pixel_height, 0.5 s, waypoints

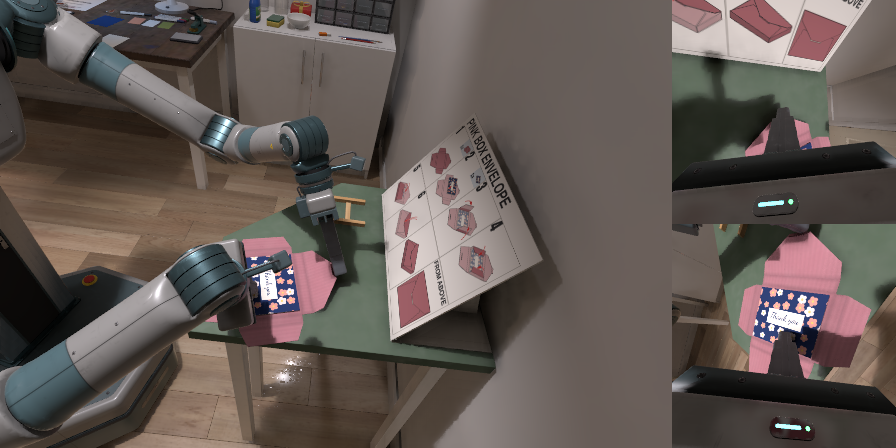R -91 589 410, 7 83 55, 28 51 -81, 0. L 78 568 459, 35 84 -42, 3 -46 -89, 0. Base. Camera 611, 9 70 71, 99 -12 0

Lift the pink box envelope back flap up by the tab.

R249289017499500500500 L334261064500501502501 B500500500
